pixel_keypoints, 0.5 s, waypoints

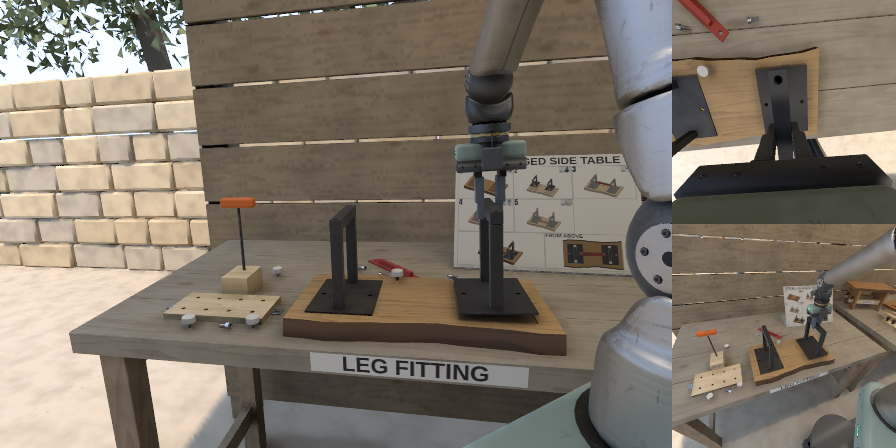R 273 -22 745, 8 98 19, 97 -3 -22, 20. Camera 355, -4 -97 -22

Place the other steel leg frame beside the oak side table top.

R650381508645483504656481510
